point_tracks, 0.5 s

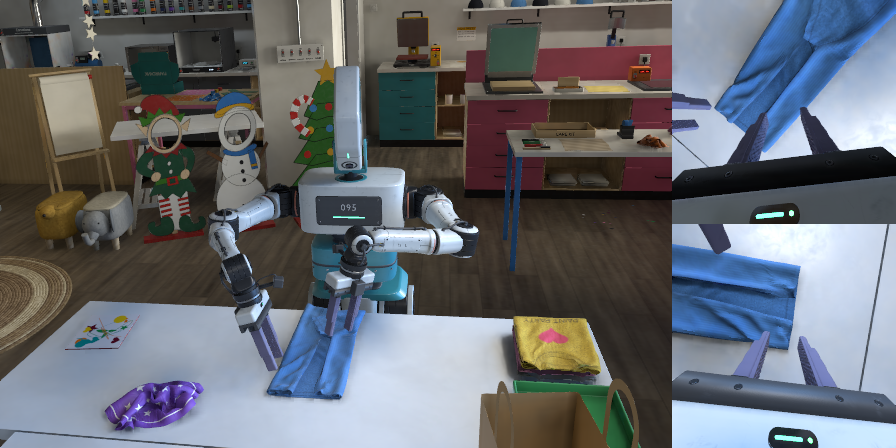R -155 341 1570, 33 91 27, -16 34 -93, 49. L 8 276 1657, -19 91 36, 78 -9 62, 56. Base. Camera 1725, -4 -93 -35
0: (256.4, 317.0, 1.538)
1: (276.9, 350.9, 1.602)
2: (270.0, 365.7, 1.538)
10: (346.9, 287.4, 1.613)
11: (348.9, 324.1, 1.681)
12: (326.9, 329.6, 1.633)
base: (0.000, 0.000, 0.000)

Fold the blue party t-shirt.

0: (257.3, 316.9, 1.543)
1: (277.9, 350.4, 1.608)
2: (271.0, 365.3, 1.544)
10: (346.8, 297.8, 1.568)
11: (343.4, 332.9, 1.641)
12: (328.4, 342.5, 1.583)
